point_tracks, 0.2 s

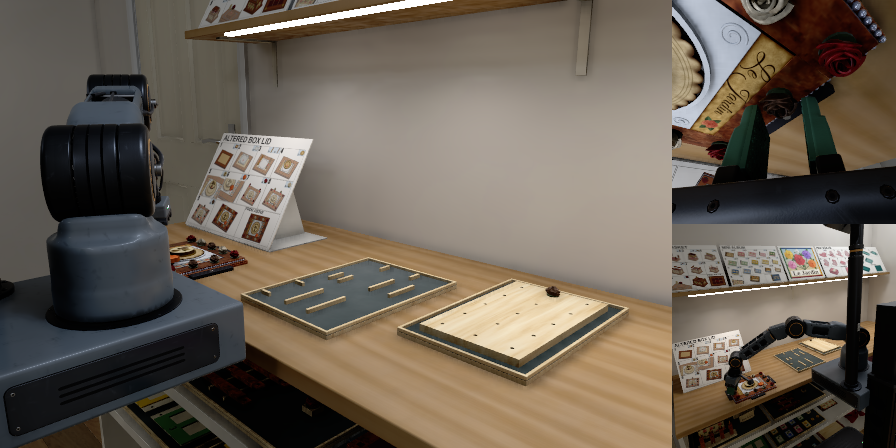R -442 37 1332, 0 87 49, -100 2 -5, 30. Base. Camera 1165, -1 -97 -22
0: (143.8, 193.4, 1.274)
1: (162.4, 237.9, 1.333)
2: (141.6, 238.4, 1.331)
base: (0.000, 0.000, 0.000)

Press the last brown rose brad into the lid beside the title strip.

0: (146.1, 185.6, 1.266)
1: (164.8, 230.7, 1.325)
2: (143.9, 231.1, 1.324)
